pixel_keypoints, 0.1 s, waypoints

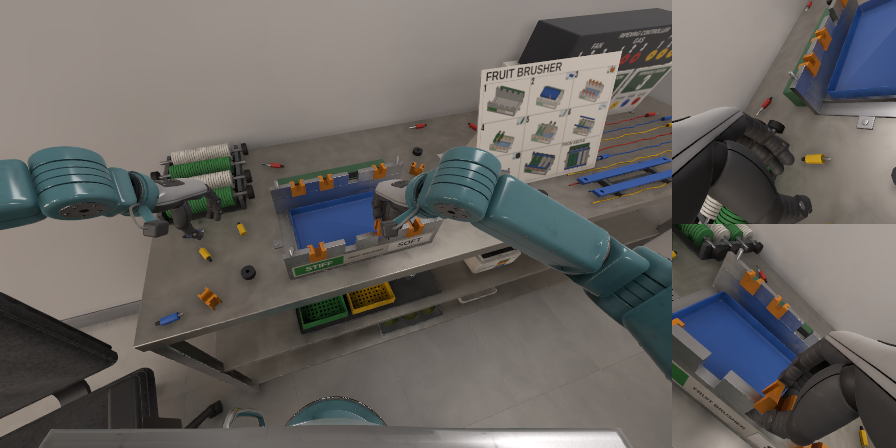R 96 4 511, -2 63 78, -30 -74 60, 16, tips 15 31 124, 20 62 125, 4 62 125. L -261 0 517, 0 62 78, -32 74 -59, 36, tips 15 -22 124, 21 -72 125, 4 -72 125. Base. Head 0 52. Camera 1358, 0 -62 -78

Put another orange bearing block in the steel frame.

R559439514549511521545499503t502517495i500489497m500494498 L341431500362513503377486496t500500500i499500500m500501500 B500500500 E499500
